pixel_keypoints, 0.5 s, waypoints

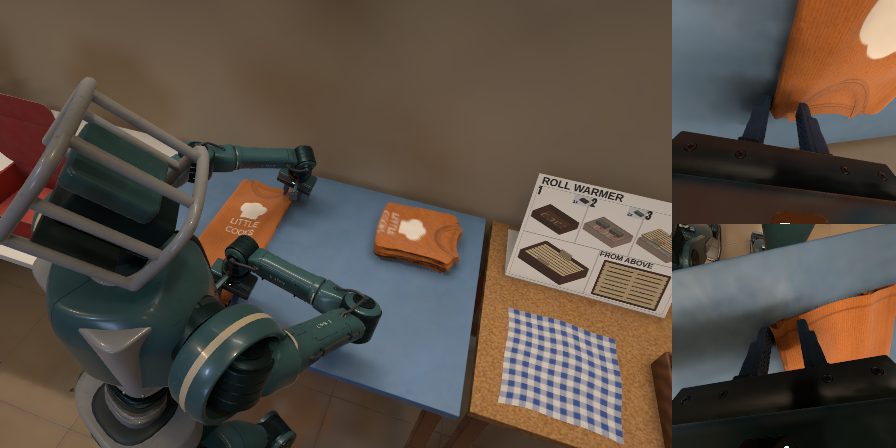R -287 195 1146, -36 63 69, -89 -45 -5, 32. L -142 -97 1431, -25 42 87, -89 -45 -4, 31. Base. Camera 1808, 4 -68 -73

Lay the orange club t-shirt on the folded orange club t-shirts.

R401563478405612479384598482 L462414482450442485468451482 B500500500
